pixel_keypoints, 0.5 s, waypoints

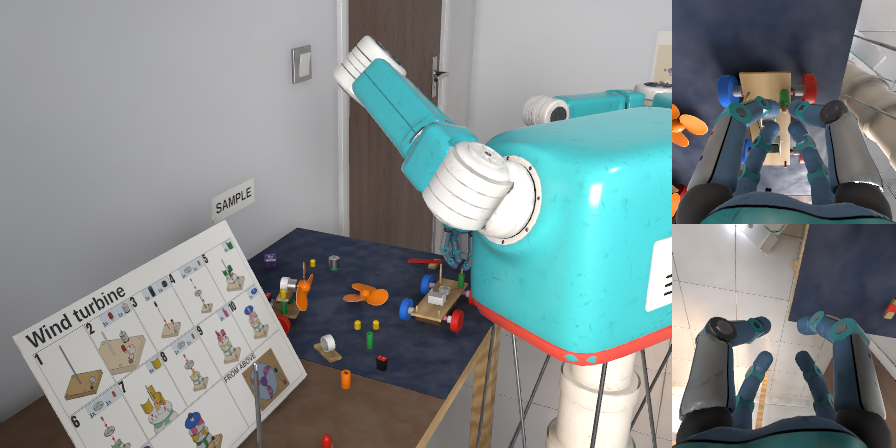R 418 -21 1470, 1 93 36, -46 -32 83, 37, tips 0 -25 123, 25 0 123, 0 25 124, -25 0 123. L 254 75 1411, 1 92 38, 96 -12 26, 16, tips 0 15 123, 14 0 124, 0 -15 123, -15 0 124. Base. Camera 689, -1 -93 -37

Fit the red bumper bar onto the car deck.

R702402500707491498686477502t500500500i500500500m500500500r500500500 L581406393590498398568502396t500501500i501500500m500499500r499500500 B500500500
